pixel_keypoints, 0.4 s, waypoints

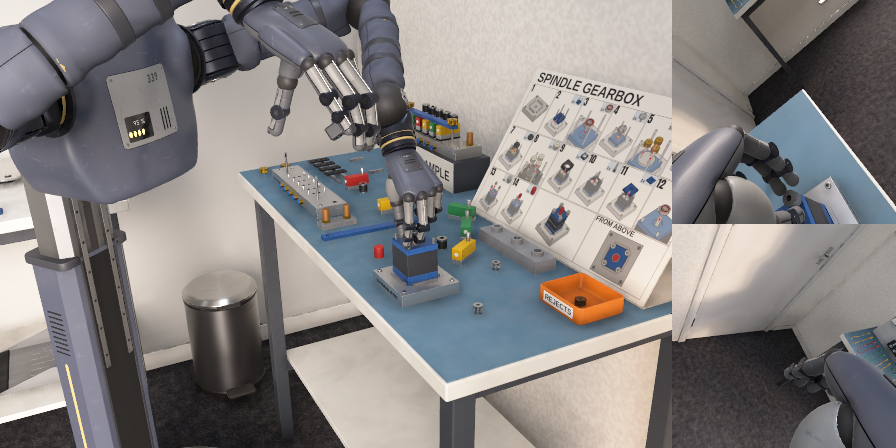R -15 -100 748, 5 92 38, 87 14 -47, 96, tips 15 -12 123, 21 106 124, 4 106 125, -13 107 122, -28 104 102. L 117 18 1152, 5 92 39, -36 -35 87, 17, tips 15 -31 125, 24 -63 126, 7 -62 125, -10 -40 66, -21 -39 60. Base. Camera 575, -5 -92 -38

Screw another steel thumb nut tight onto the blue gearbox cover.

R478185500 L570411501562512493579517507t500500500i500500500m500500500r500500500l500500500 B500500500
